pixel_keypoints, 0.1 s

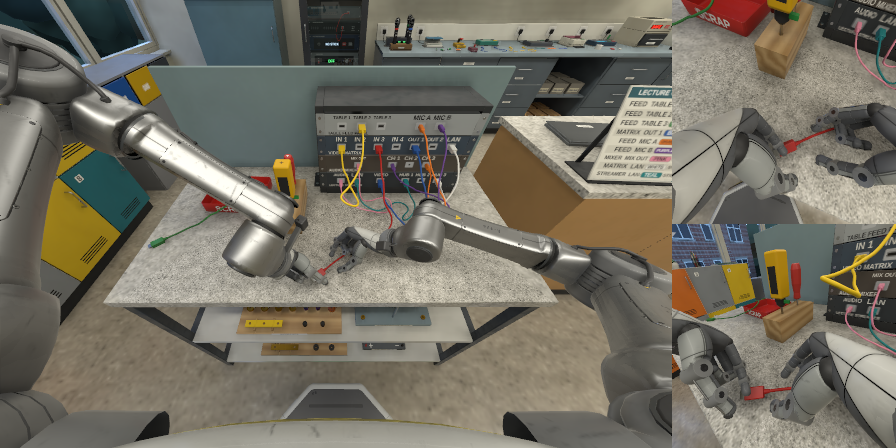R 3 97 598, -60 69 40, -38 -69 62, 21, tips 14 24 134, 17 77 135, 7 47 80, -11 43 71. L -43 133 563, 68 56 47, 51 11 -86, 17, tips 15 -27 134, 16 -74 135, 7 -46 80, -11 -43 71. Base. Head 0 48. Camera 1411, 0 -67 -74

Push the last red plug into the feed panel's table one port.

R529507500502560504498546496t500500500i500500500m500500500r500500500 L443540509484581502477572513t500501500i500501500m500500500r500500500 B500500500 E500499
